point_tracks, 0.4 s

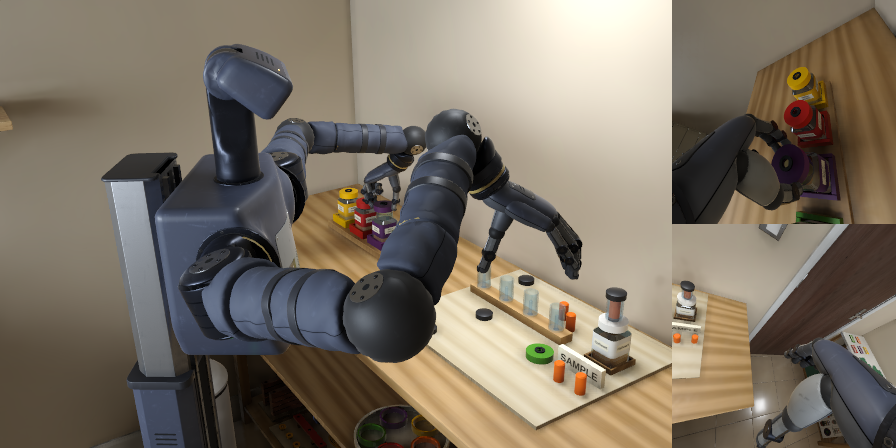R 269 58 1036, 5 92 39, 99 -2 -10, 96, tips 15 -12 123, 21 106 124, 4 106 125, -13 107 122, -28 104 102. L 128 -54 1975, 6 92 39, 82 18 -54, 47, tips 15 -14 124, 24 -76 125, 6 -77 125, -10 -42 56, -22 -41 51. Base. Camera 857, -5 -92 -39
0: (529.0, 184.0, 0.989)
1: (483.4, 264.1, 1.041)
2: (566.9, 263.2, 1.030)
3: (0.015, -0.012, 0.123)
4: (0.021, 0.106, 0.124)
5: (0.004, 0.106, 0.125)
6: (-0.013, 0.107, 0.122)
7: (-0.028, 0.104, 0.102)
10: (380.8, 160.7, 1.928)
11: (393.0, 205.0, 1.956)
12: (371.7, 201.0, 1.993)
13: (0.015, -0.014, 0.124)
14: (0.024, -0.076, 0.125)
15: (0.006, -0.077, 0.125)
16: (-0.010, -0.042, 0.056)
17: (-0.022, -0.041, 0.051)
base: (0.000, 0.000, 0.000)

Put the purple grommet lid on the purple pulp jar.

0: (529.1, 184.1, 0.989)
1: (483.4, 264.2, 1.041)
2: (567.0, 263.3, 1.030)
10: (381.4, 164.6, 1.931)
11: (391.1, 208.4, 1.963)
12: (374.6, 205.2, 1.991)
13: (0.018, -0.044, 0.117)
14: (0.023, -0.061, 0.122)
15: (0.006, -0.062, 0.121)
16: (-0.010, -0.043, 0.056)
17: (-0.021, -0.041, 0.051)
